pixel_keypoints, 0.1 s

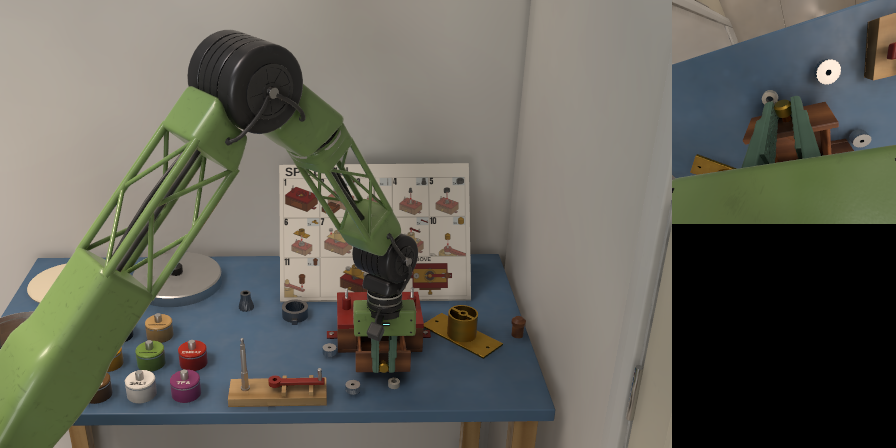R 89 277 1582, 1 93 37, -100 1 0, 19. Base. Camera 1002, -1 -89 -46

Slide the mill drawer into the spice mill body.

R547633502551715503541716503 B500500500
